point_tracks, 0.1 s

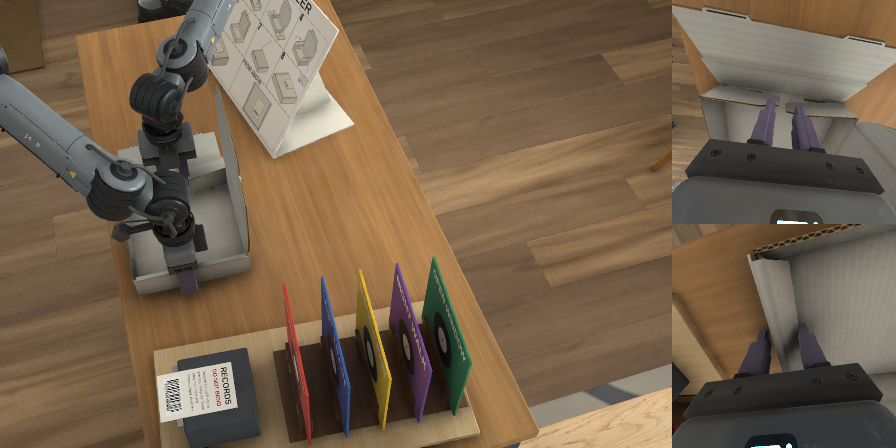R -263 92 1374, 1 63 77, -25 -75 62, 40. L -303 -84 1469, -1 61 80, 97 -18 15, 26. Base. Camera 1181, 1 -60 -80
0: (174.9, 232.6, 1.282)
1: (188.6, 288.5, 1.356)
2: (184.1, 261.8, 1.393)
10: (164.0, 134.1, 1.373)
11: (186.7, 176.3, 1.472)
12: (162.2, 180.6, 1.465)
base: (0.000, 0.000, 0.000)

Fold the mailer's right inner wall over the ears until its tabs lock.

0: (175.3, 234.5, 1.279)
1: (187.3, 281.8, 1.365)
2: (185.8, 272.9, 1.378)
10: (165.8, 136.2, 1.384)
11: (190.5, 176.9, 1.484)
12: (161.9, 182.1, 1.476)
